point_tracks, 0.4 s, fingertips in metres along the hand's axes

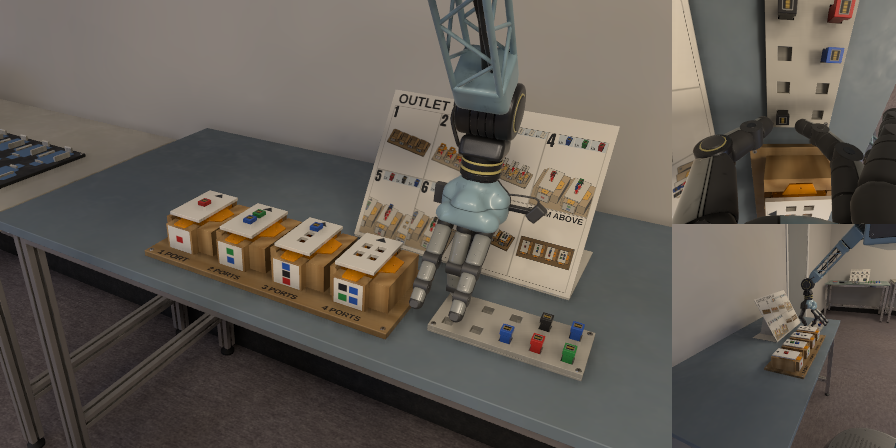R 205 88 974, -5 91 42, -50 34 -80, 29, tips 0 -27 176, 30 124 157, 0 25 178, -30 124 157. Camera 577, 1 -89 -46
0: (473.4, 209.2, 0.924)
1: (467.8, 271.5, 0.994)
2: (457.6, 284.2, 0.954)
3 thumb: (0.000, -0.027, 0.176)
4 index: (0.030, 0.124, 0.157)
5 middle: (0.000, 0.025, 0.178)
6 ring: (-0.030, 0.124, 0.157)

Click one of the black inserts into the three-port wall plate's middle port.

0: (471.6, 219.5, 0.933)
1: (466.7, 280.4, 1.002)
2: (456.5, 293.6, 0.963)
3 thumb: (0.000, -0.027, 0.175)
5 middle: (0.000, 0.026, 0.179)
